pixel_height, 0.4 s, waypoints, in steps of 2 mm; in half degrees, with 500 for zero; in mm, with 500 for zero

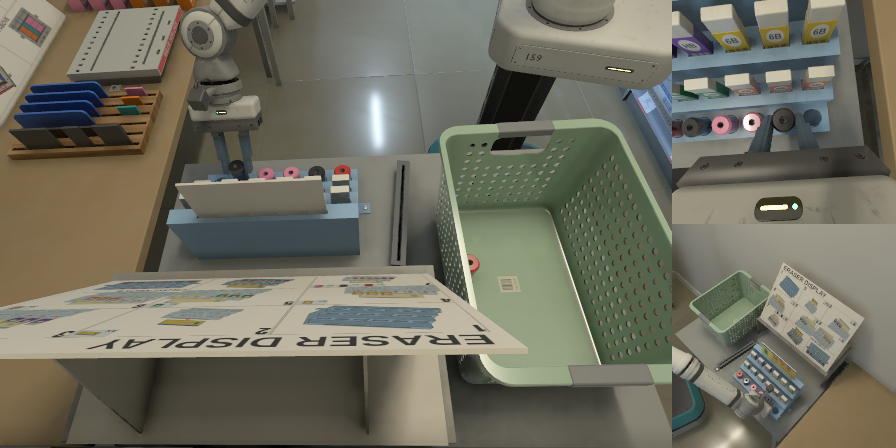R -222 552 451, 0 89 -47, -100 0 1, 30. Camera 1427, -6 86 50, 100 7 0

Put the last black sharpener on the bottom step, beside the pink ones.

R239169431500500500470
